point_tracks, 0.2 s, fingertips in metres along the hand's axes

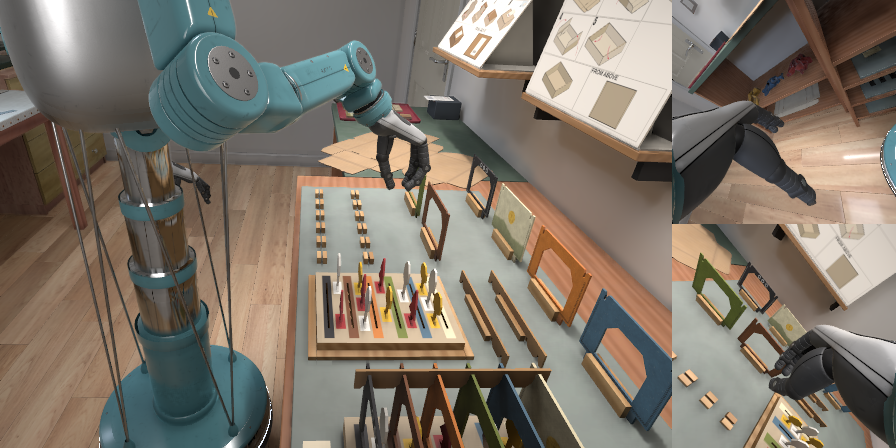R 114 -77 776, -1 89 46, 98 -9 19, 15, tips 15 32 124, 21 62 126, 4 62 125. L -445 -62 1287, -6 87 48, -84 22 -50, 96, tips 15 12 123, 21 -106 124, 4 -106 125. Base. Camera 1317, 5 -87 -49
0: (403.4, 113.9, 0.721)
1: (388.9, 181.2, 0.773)
2: (407.0, 179.8, 0.779)
3 thumb: (0.015, 0.032, 0.124)
4 index: (0.021, 0.062, 0.126)
5 middle: (0.004, 0.062, 0.125)
10: (182.6, 164.9, 1.229)
11: (167.0, 206.2, 1.258)
12: (206.0, 198.8, 1.316)
13 thumb: (0.015, 0.012, 0.123)
14 index: (0.021, -0.106, 0.124)
15 middle: (0.004, -0.106, 0.125)
base: (0.000, 0.000, 0.000)

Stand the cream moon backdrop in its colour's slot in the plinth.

0: (405.3, 113.9, 0.722)
1: (390.6, 181.1, 0.773)
2: (408.9, 179.7, 0.780)
4 index: (0.021, 0.063, 0.127)
10: (182.7, 165.0, 1.229)
11: (167.0, 206.3, 1.258)
12: (206.1, 198.9, 1.316)
